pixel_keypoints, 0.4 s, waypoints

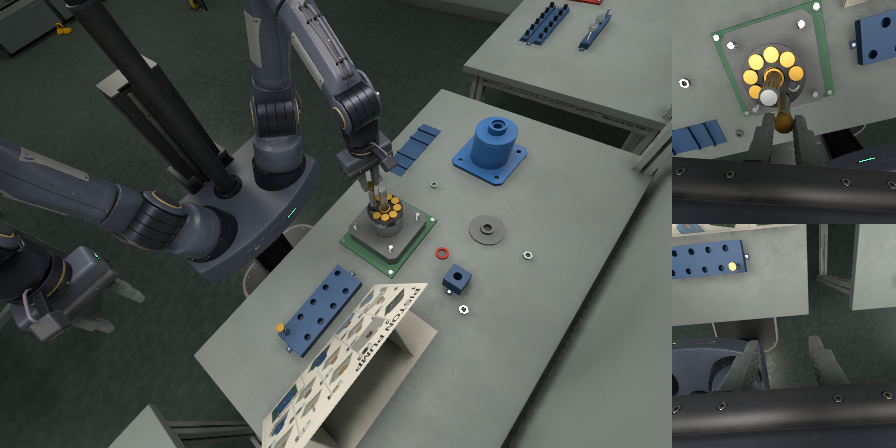R -345 138 527, 20 50 84, -65 71 -27, 50. L 80 -98 785, 19 51 84, -86 50 -10, 19. Base. Camera 1649, -19 -50 -84

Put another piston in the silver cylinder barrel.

R216588500303602500267653500 L527392520529446518538438517 B500500500
